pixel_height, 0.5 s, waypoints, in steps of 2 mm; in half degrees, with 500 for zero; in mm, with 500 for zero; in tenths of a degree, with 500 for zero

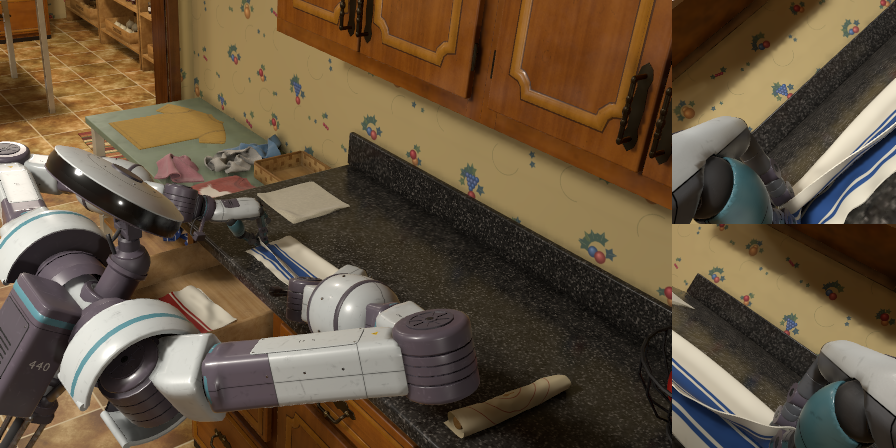R 104 1001 1470, 30 87 40, 51 -50 70, 0, tips 23 50 154, 31 63 155, 8 60 154. L -136 1006 1765, 38 86 33, -81 48 -32, 0, tips 20 -48 154, 30 -63 155, 6 -59 153. Base. Camera 1957, 3 47 88, 100 -6 0

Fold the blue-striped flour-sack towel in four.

R353309475502500498501t503535484i497475488m499490495 L257239474500500500500t506465484i498525488m501509495 B499500500
